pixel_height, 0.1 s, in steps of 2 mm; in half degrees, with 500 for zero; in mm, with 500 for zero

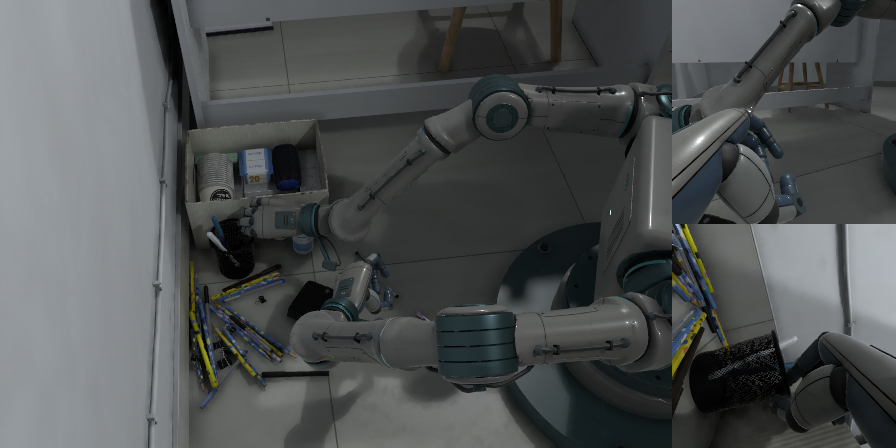R -176 1101 884, -57 66 49, -82 -47 -33, 0, tips 15 40 122, 17 56 121, 6 35 81, -9 30 73, -18 32 66. L 95 1063 723, 64 68 35, 10 38 -92, 7, tips 18 -29 104, 18 -66 105, 7 -36 86, -9 -31 78, -18 -33 70. Camera 1190, 0 78 63, 100 0 0

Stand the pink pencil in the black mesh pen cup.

R248228044t501505498i501497499m500499501r500500499l501500501 L398290056497514512499t500500500i501500500m500500500r500501499l500500501
